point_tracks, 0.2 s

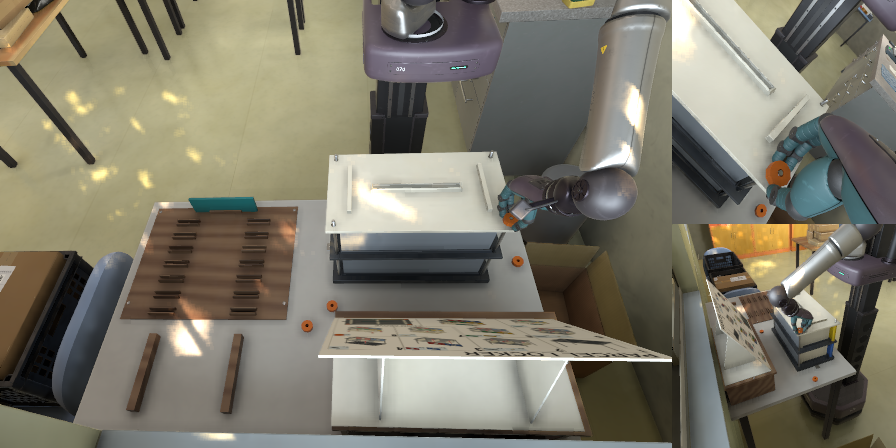R 357 -12 793, 6 57 82, -22 -79 57, 20, tips 15 28 125, 24 64 125, 6 63 125, -11 43 56, -22 42 50. Base. Camera 917, -6 -57 -82
0: (531.6, 177.8, 0.695)
1: (515.8, 225.2, 0.781)
2: (506.2, 209.6, 0.804)
3: (0.015, 0.028, 0.125)
4: (0.024, 0.064, 0.125)
5: (0.006, 0.063, 0.125)
6: (-0.011, 0.043, 0.056)
7: (-0.022, 0.042, 0.050)
base: (0.000, 0.000, 0.000)

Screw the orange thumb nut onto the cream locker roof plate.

0: (530.9, 177.6, 0.695)
1: (517.4, 225.5, 0.780)
2: (503.4, 208.7, 0.806)
3: (0.015, 0.025, 0.125)
4: (0.024, 0.068, 0.125)
5: (0.006, 0.067, 0.125)
6: (-0.011, 0.044, 0.055)
